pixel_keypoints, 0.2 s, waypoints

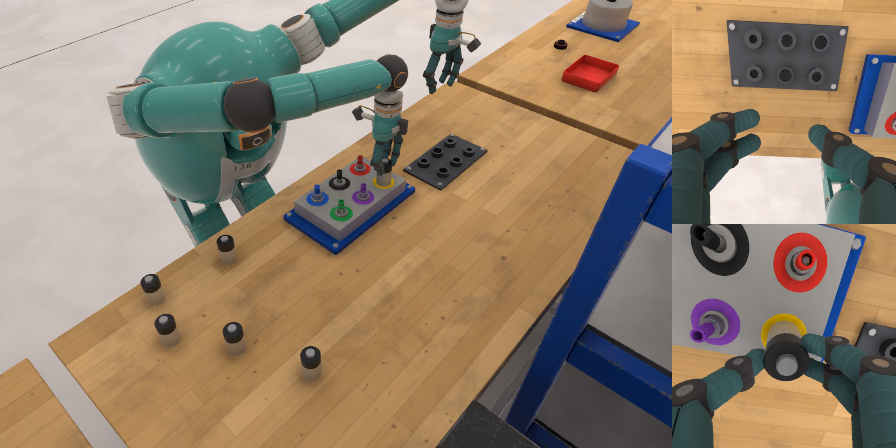R 113 -139 1200, 2 69 72, 47 -64 61, 26, tips 0 -22 144, 12 22 146, -12 21 146. L 252 -343 1253, 1 71 70, -69 52 -51, 40, tips 0 29 145, 12 -28 147, -12 -27 146. Base. Camera 1700, -2 -72 -70

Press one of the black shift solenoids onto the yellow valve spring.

R550345500542419498552400502t500498500i500502500m500502500 L609217500594296499610281502t500500500i500500500m500500500 B500500500
